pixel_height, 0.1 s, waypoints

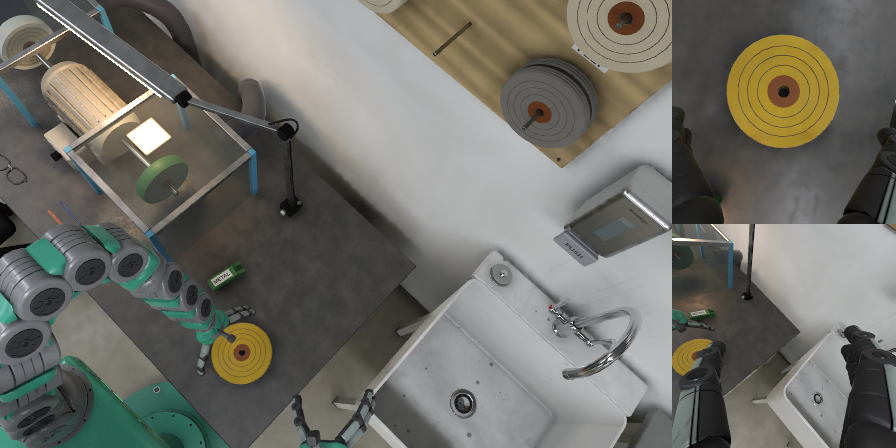R 126 998 12, 21 50 84, 91 -42 2, 126, tips 0 -75 146, 12 74 147, -12 74 147. L -112 1399 169, 33 92 -22, -56 0 -83, 126, tips 0 102 126, 12 -102 129, -12 -102 129. Camera 1465, 12 93 35, 99 -13 0

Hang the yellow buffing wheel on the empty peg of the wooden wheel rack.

R332400466500500500500 L228342058t500500500i500500500m500500500
